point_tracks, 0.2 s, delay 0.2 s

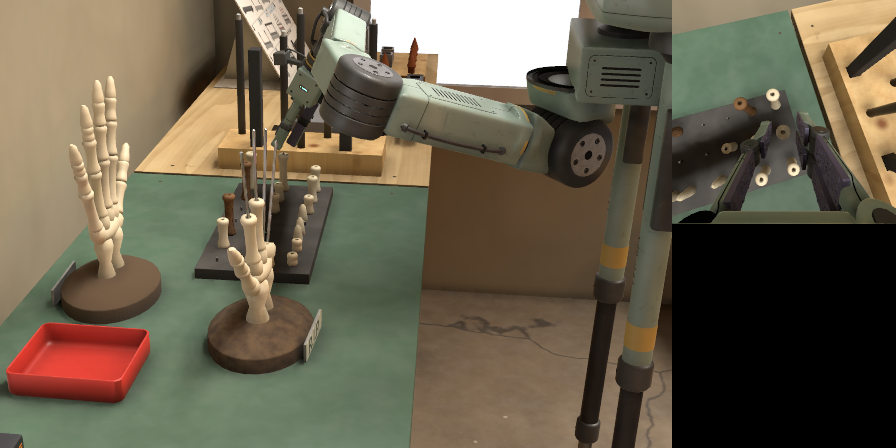R -94 -160 1776, -45 73 51, 37 -37 85, 31. Base. Camera 1491, 1 -92 -40
0: (312.2, 81.8, 1.715)
1: (277.7, 139.2, 1.754)
2: (289.3, 131.0, 1.798)
base: (0.000, 0.000, 0.000)

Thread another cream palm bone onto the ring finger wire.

0: (312.0, 87.9, 1.717)
1: (277.6, 144.9, 1.757)
2: (289.4, 136.6, 1.800)
